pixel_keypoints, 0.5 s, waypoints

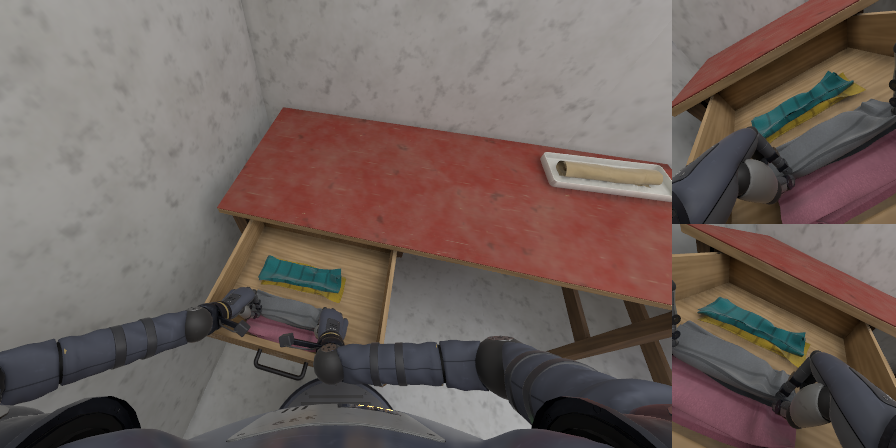R -45 294 764, -25 51 82, 26 -78 56, 0, tips 15 38 125, 17 52 126, 6 45 63, -10 43 56, -22 42 51. L -230 257 795, 20 61 76, -25 79 -56, 0, tips 15 -39 124, 16 -53 126, 6 -45 62, -10 -43 56, -22 -42 51. Base. Head 0 54. Camera 1505, 0 -58 -81

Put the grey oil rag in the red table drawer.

R493639504481664496483653497t503526489i505474487m500500500r500500499l500500500 L403604505419639497422629498t501487495i502516494m500500500r501500500l501500500 B500500500 E499500
